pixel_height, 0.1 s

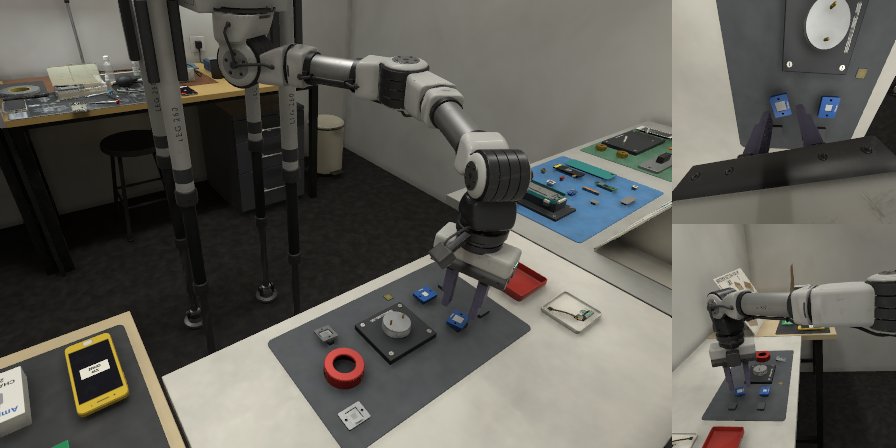R 213 448 485, 0 100 1, -79 -1 62, 34. Camera 487, 2 54 84, 100 -4 0

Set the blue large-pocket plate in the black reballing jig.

R461305036500499499500
